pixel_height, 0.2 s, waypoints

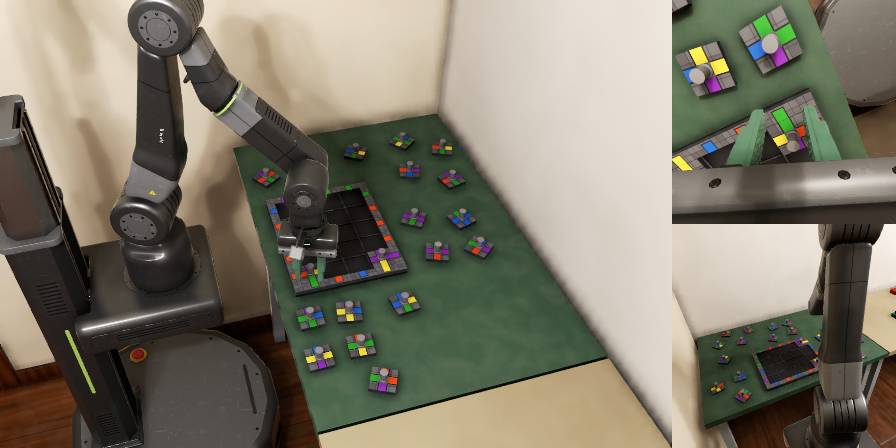R -52 1004 918, 0 100 0, -99 0 10, 34. Base. Camera 1079, 0 69 73, 100 0 0

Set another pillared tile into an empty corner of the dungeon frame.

R309289070500523500500
